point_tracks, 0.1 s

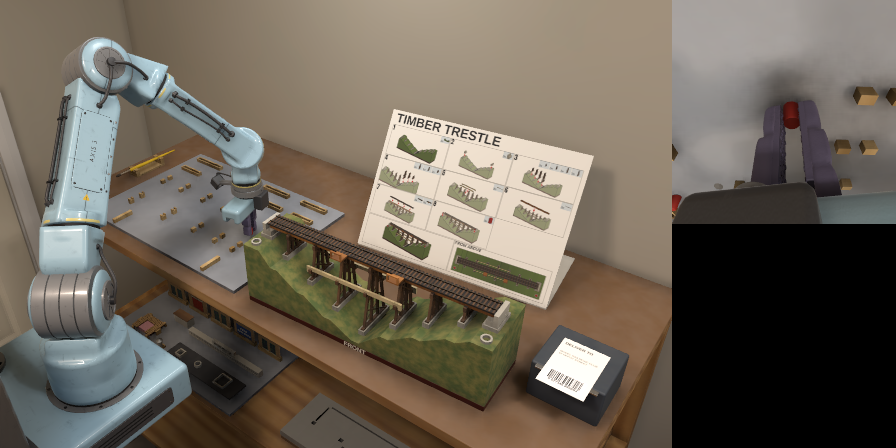R -189 5 1490, 2 83 55, -40 51 -76, 10. Base. Camera 851, -2 -83 -55
0: (245.3, 178.3, 1.424)
1: (253.5, 221.6, 1.502)
2: (246.7, 228.6, 1.479)
base: (0.000, 0.000, 0.000)

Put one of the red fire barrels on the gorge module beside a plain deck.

0: (245.0, 170.5, 1.409)
1: (252.5, 215.7, 1.483)
2: (248.2, 220.4, 1.468)
